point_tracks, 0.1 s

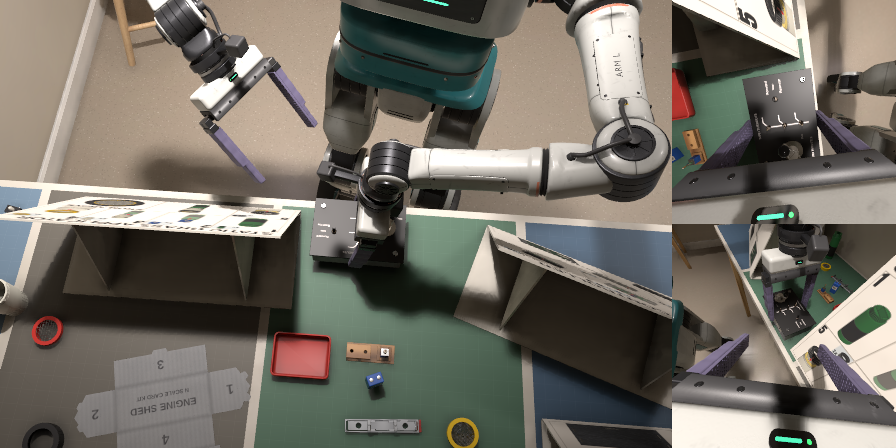R -91 -131 989, 55 67 51, -62 73 -29, 128. L 41 12 1043, -13 35 93, 10 -93 37, 112. Base. Camera 1023, 0 -37 -93
0: (238.5, 92.4, 0.928)
1: (309.7, 117.8, 1.010)
2: (254.0, 177.2, 0.968)
10: (370.3, 204.4, 0.932)
11: (360.7, 196.7, 1.067)
12: (354.7, 264.0, 1.019)
base: (0.000, 0.000, 0.000)

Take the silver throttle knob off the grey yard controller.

0: (238.6, 92.4, 0.928)
1: (309.8, 117.8, 1.010)
2: (254.1, 177.1, 0.968)
10: (370.0, 205.3, 0.939)
11: (360.5, 193.9, 1.077)
12: (354.5, 268.9, 1.023)
